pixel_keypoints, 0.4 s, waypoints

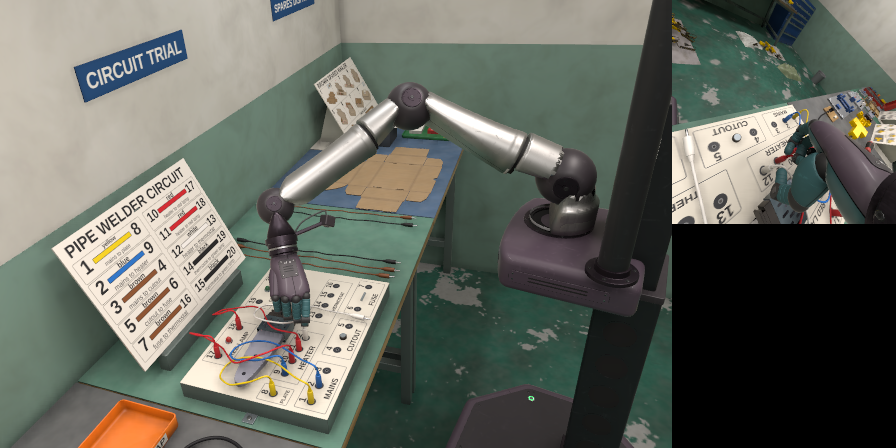R -70 194 1104, 7 86 50, 22 47 -85, 12, tips 17 28 106, 18 66 108, 6 44 78, -10 41 66, -21 40 59. Base. Camera 1591, -7 -86 -50

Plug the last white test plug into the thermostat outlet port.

R457545482462611486465627481t500500500i500500500m500500497r500500500l500499501 B500500500
